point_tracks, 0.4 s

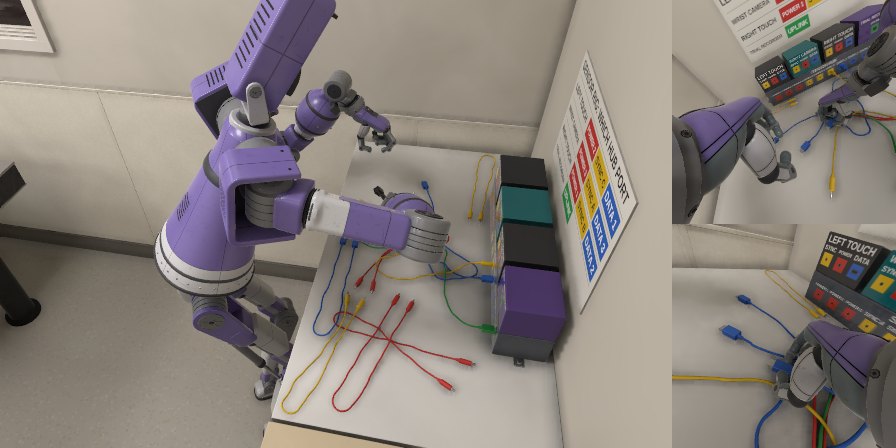R 216 14 1486, -10 48 87, 92 -29 27, 4, tips 19 32 107, 18 59 109, 7 43 67, -10 40 60. L 118 -207 1474, 6 83 56, -98 -4 17, 14, tips 17 -26 107, 17 -68 108, 6 -43 74, -10 -40 66. Base. Camera 1041, -3 -72 -69
0: (418.6, 206.9, 1.381)
1: (404.8, 228.9, 1.483)
2: (412.0, 226.5, 1.489)
3: (0.019, 0.032, 0.107)
4: (0.018, 0.059, 0.109)
5: (0.007, 0.043, 0.067)
6: (-0.010, 0.040, 0.060)
10: (374.7, 112.8, 1.407)
11: (369.7, 151.8, 1.477)
12: (381.4, 152.0, 1.471)
13: (0.017, -0.026, 0.107)
14: (0.017, -0.068, 0.108)
15: (0.006, -0.043, 0.074)
16: (-0.010, -0.040, 0.066)
base: (0.000, 0.000, 0.000)

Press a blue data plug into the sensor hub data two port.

0: (420.7, 194.1, 1.332)
1: (408.6, 216.7, 1.436)
2: (415.3, 215.3, 1.440)
3: (0.021, 0.057, 0.091)
4: (0.024, 0.035, 0.091)
5: (0.007, 0.043, 0.064)
6: (-0.010, 0.041, 0.058)
10: (374.7, 112.7, 1.407)
11: (369.7, 151.8, 1.477)
12: (381.4, 152.0, 1.471)
13: (0.017, -0.026, 0.106)
15: (0.006, -0.044, 0.074)
16: (-0.010, -0.040, 0.065)
